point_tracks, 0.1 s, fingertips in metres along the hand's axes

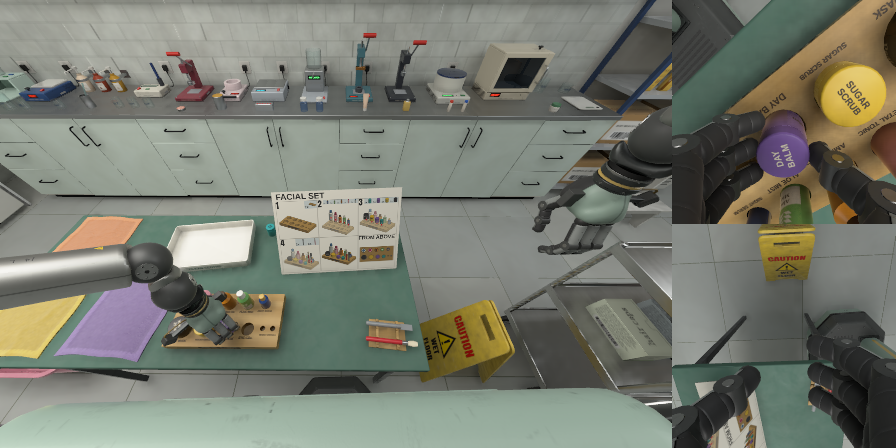R 459 27 484, 0 64 77, 3 77 -64, 36, tips 0 -28 145, 23 26 146, 0 26 146, -23 26 146. L -321 285 637, 3 64 76, -73 -51 46, 36, tips 0 27 145, 23 -23 147, 0 -27 147, -23 -23 147. Base. Camera 744, 0 -64 -77
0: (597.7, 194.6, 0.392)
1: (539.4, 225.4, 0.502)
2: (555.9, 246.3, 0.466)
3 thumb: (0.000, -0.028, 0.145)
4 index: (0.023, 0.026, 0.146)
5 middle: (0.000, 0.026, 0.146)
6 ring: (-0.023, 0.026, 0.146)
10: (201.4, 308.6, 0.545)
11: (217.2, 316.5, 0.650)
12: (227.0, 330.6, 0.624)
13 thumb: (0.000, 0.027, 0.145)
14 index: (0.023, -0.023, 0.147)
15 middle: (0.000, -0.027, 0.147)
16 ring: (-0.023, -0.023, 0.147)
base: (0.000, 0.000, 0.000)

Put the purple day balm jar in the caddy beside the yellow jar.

0: (597.6, 194.6, 0.392)
1: (539.3, 225.3, 0.502)
2: (555.8, 246.3, 0.466)
5 middle: (0.000, 0.025, 0.146)
6 ring: (-0.023, 0.025, 0.146)
10: (201.7, 309.1, 0.548)
11: (218.7, 318.8, 0.649)
12: (225.8, 329.0, 0.630)
13 thumb: (0.000, 0.025, 0.145)
15 middle: (0.000, -0.023, 0.146)
